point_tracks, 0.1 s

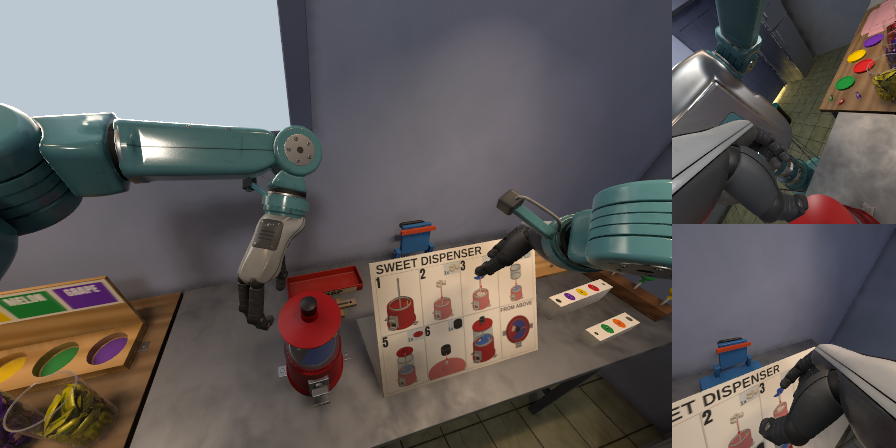R 271 66 405, -29 58 77, 72 -40 57, 29, tips 16 17 124, 15 78 126, 7 44 74. L -101 118 359, 0 82 57, 24 -55 80, 46, tips 15 -17 124, 21 -78 125, 4 -78 125. Base. Camera 600, 0 -82 -58
0: (558.3, 220.4, 0.313)
1: (483.3, 267.1, 0.391)
2: (492.6, 253.4, 0.418)
3: (0.016, 0.017, 0.124)
4: (0.015, 0.078, 0.126)
5: (0.007, 0.044, 0.074)
10: (255.7, 238.3, 0.291)
11: (279.7, 282.0, 0.386)
12: (260.1, 316.3, 0.333)
13: (0.015, -0.017, 0.124)
14: (0.021, -0.078, 0.125)
15: (0.004, -0.078, 0.125)
base: (0.000, 0.000, 0.000)

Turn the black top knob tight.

0: (558.0, 220.5, 0.313)
1: (483.1, 267.2, 0.391)
2: (492.5, 253.5, 0.419)
3: (0.015, 0.017, 0.124)
10: (267.3, 237.5, 0.298)
11: (285.1, 279.7, 0.395)
12: (273.8, 315.0, 0.339)
13: (0.015, -0.016, 0.124)
14: (0.021, -0.079, 0.125)
